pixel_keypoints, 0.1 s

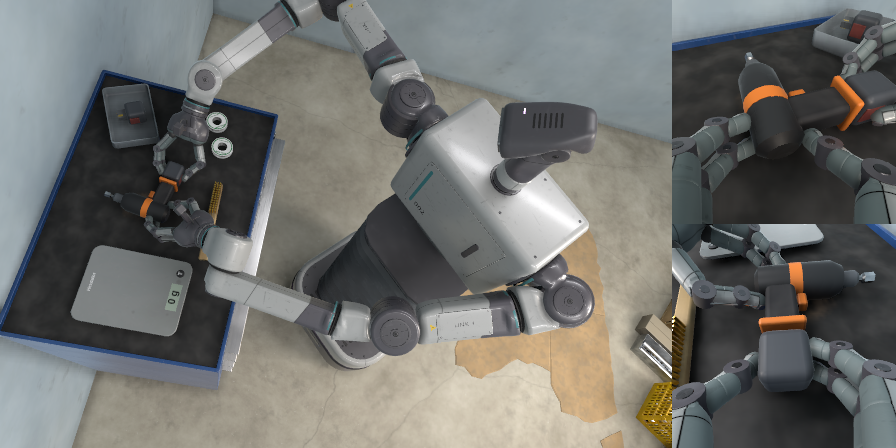R -389 -125 1177, -38 89 26, -92 -37 -9, 35, tips 0 -25 144, 12 27 146, -12 27 146. L -400 -26 1138, -77 -34 53, 59 -69 42, 39, tips 0 24 144, 12 -35 146, -12 -29 146. Camera 1142, 23 -35 -91

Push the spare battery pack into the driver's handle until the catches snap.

R352361494345436493328426494t500539479i500466486m500465485 L363501504338464501325484507t500463479i500540487m500535487
